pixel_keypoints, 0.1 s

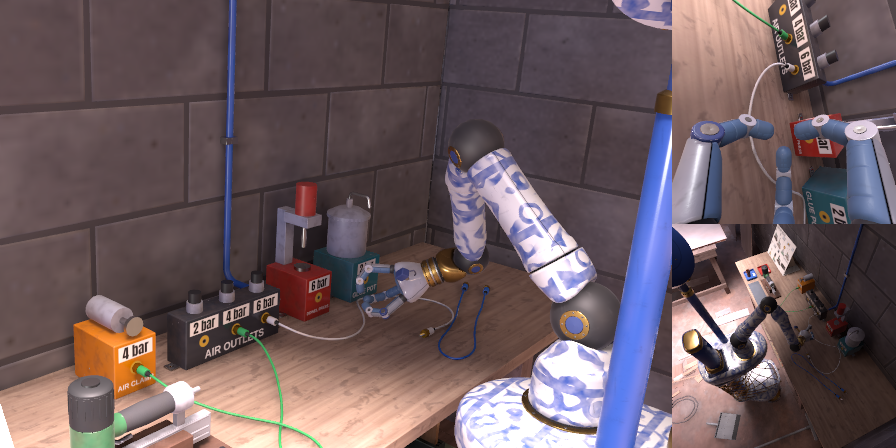R 54 162 1580, -91 37 19, -12 -68 72, 26, tips 0 -21 133, 18 10 132, -18 10 132. Base. Camera 693, 6 -96 -28

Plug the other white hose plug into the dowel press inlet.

R587571517543623508534596509i501501500m499500500 B500500500
